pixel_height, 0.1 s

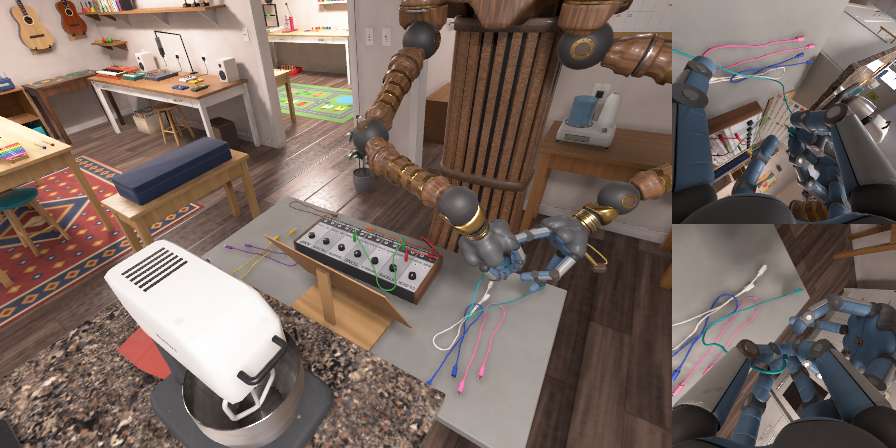R 378 655 652, 56 82 14, 73 -41 -55, 4, tips 0 -10 178, 13 0 178, 0 13 179, -11 0 178. L 421 675 663, -79 58 -20, 24 0 -97, 32, tips 0 26 176, 123 0 173, 0 -25 173, -123 0 173. Base. Camera 879, -5 59 80, 100 9 0

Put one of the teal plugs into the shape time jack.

R493268225500500500496t500537468i451500451m500447448r549500451 L532263208500500500512t500506488i519500488m500493490r482500487 B500500500
